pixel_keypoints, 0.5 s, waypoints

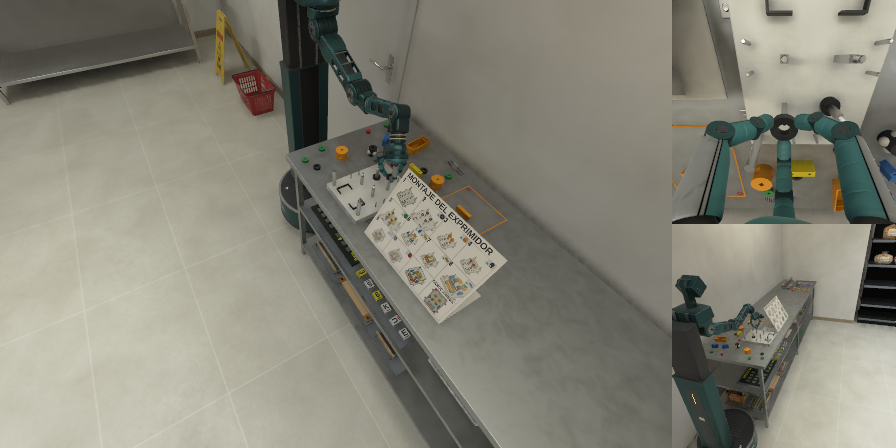R 218 -193 1289, -2 62 79, -1 -79 62, 28, tips 0 -22 152, 20 11 152, -19 11 152. Base. Camera 1005, 3 -61 -79

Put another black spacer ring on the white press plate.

R558400519553438522552430514t500505499i494496498m506497498 B500500500
